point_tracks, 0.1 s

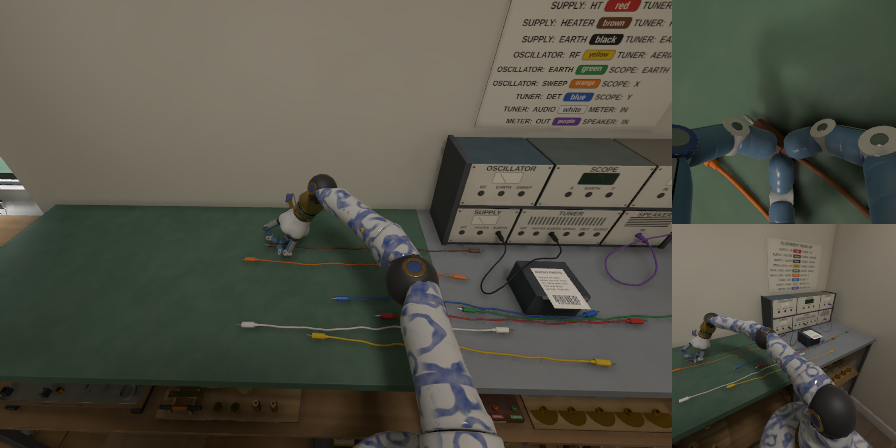R -173 63 899, -55 60 58, 82 50 27, 8, tips 0 -14 131, 9 4 133, -11 4 133. Base. Head 1 39. Camera 620, 0 -78 -63
0: (296.2, 219.8, 0.830)
1: (272.6, 242.0, 0.895)
2: (280.9, 246.6, 0.903)
3: (0.000, -0.014, 0.131)
4: (0.009, 0.004, 0.133)
5: (-0.011, 0.004, 0.133)
base: (0.000, 0.000, 0.000)
head: (0.020, 0.680)

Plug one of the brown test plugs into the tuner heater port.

0: (295.9, 220.8, 0.832)
1: (273.7, 243.5, 0.899)
2: (279.5, 246.7, 0.904)
3: (0.000, -0.012, 0.130)
4: (0.004, 0.002, 0.129)
5: (-0.005, 0.003, 0.130)
head: (0.020, 0.682)
